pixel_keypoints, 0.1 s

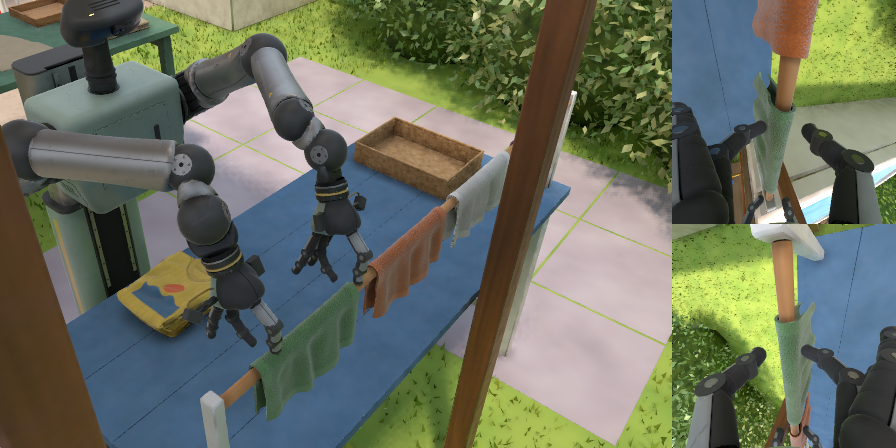R -121 190 1028, 31 85 43, -74 -7 67, 40, tips 0 -30 145, 23 101 130, 0 27 146, -23 101 131. L 16 95 1173, 14 96 26, 77 5 -63, 40, tips 0 30 144, 23 -101 131, 0 -28 146, -23 -100 132. Base. Camera 1908, 3 -79 -61

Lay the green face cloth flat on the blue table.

R398595506439690504413678507t500500500i500501499m500501500r500501499 L497492502520587500493581503t500501501i500498498m500498501r500496497 B500500500
